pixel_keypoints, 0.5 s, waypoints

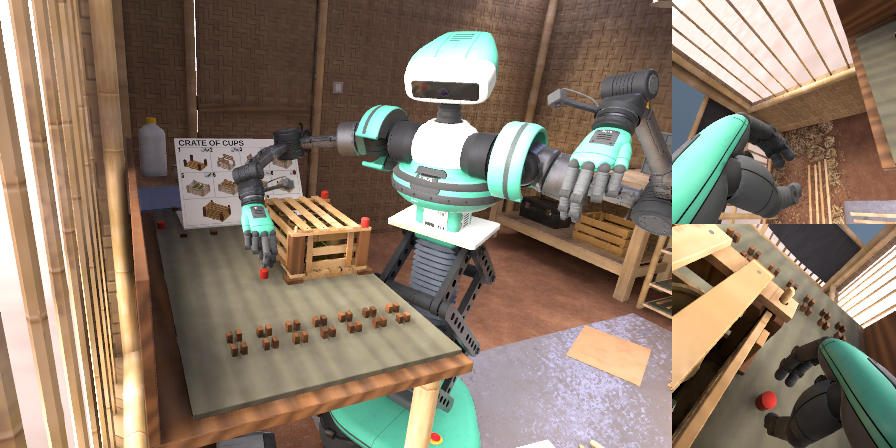R -180 87 1094, -7 95 31, 42 31 -85, 38, tips 15 20 124, 24 73 125, 6 73 126, -10 40 66, -21 39 60. L 389 -22 709, -7 94 32, 65 -20 73, 25, tips 15 -27 125, 23 -67 125, 7 -66 126, -10 -40 66, -21 -39 59. Base. Camera 512, 8 -94 -32

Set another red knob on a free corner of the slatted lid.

R429502510425562510431576510t500500500i500500500m500500500r500501499l500501500 L754368500739476497732482503t500500500i500500500r500500500l500500500 B500500500
